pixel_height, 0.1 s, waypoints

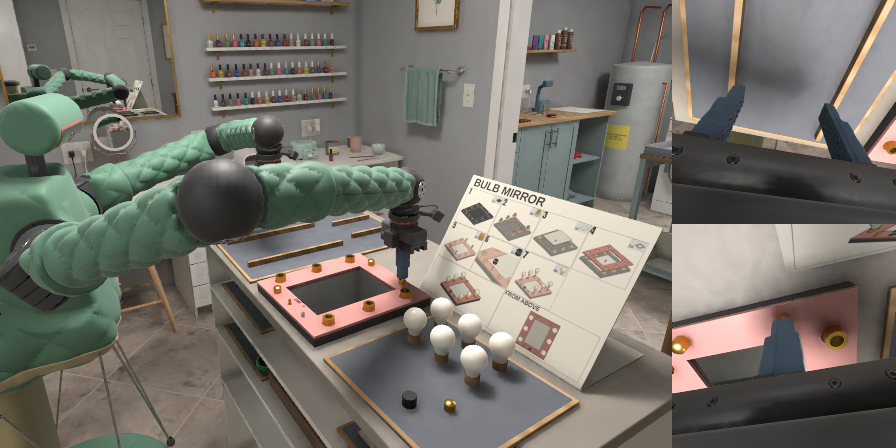R 147 498 1009, 1 100 0, 52 0 -85, 0. L -188 420 1298, 0 100 0, 53 0 -85, 78. Base. Camera 552, -1 35 94, 100 2 0

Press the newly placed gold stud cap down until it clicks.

R401274049500500501500 L271204132500500500500 B500500500
